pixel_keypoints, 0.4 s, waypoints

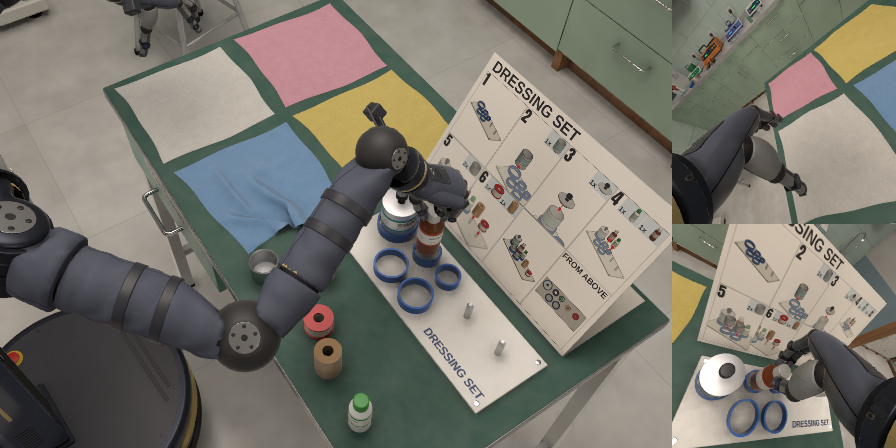R 161 -19 1164, 0 58 82, 97 -19 14, 15, tips 15 30 124, 24 60 125, 6 61 126, -10 43 56, -22 41 51. L -323 -361 1381, 0 58 82, -79 50 -35, 96, tips 15 12 123, 21 -106 124, 4 -106 125, -13 -107 122, -28 -104 102. Base. Camera 1895, 0 -58 -82

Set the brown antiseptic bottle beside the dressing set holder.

R607412504591483505604480503t502522492i498489496m500488495r500500500l501499501 L322147501 B500500500
